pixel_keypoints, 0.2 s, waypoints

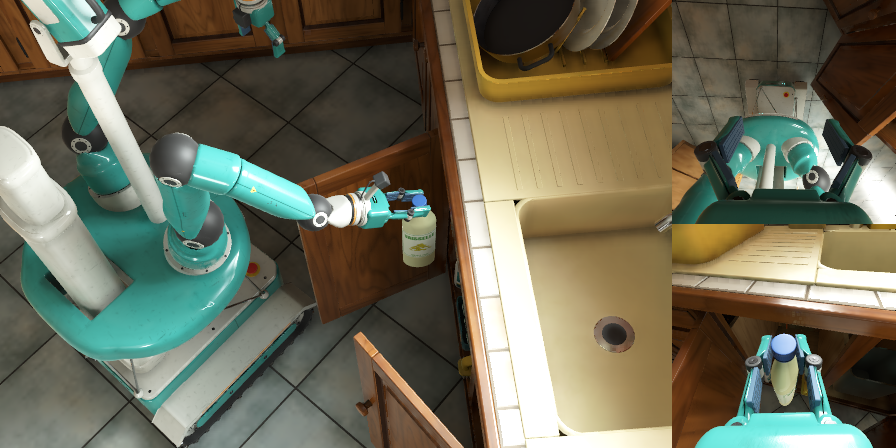R 168 -42 1698, 91 -9 41, 31 80 -52, 28. L -164 -403 1855, 9 52 85, 74 54 -40, 96. Camera 2274, -9 -52 -85

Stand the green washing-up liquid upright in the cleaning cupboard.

R530482510580469505583481514 L419180510
